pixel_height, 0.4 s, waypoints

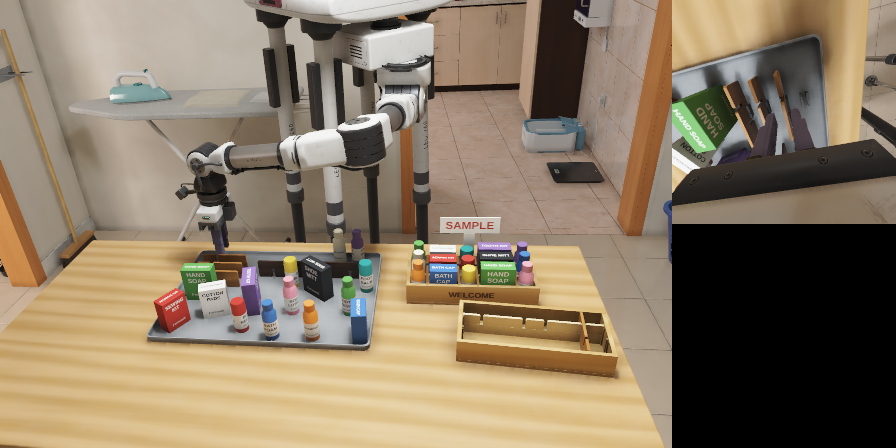R -328 685 1161, -1 100 -1, 15 1 99, 21. Base. Camera 759, -4 49 87, 100 7 0

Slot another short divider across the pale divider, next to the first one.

R223257039500501500500 B500500500
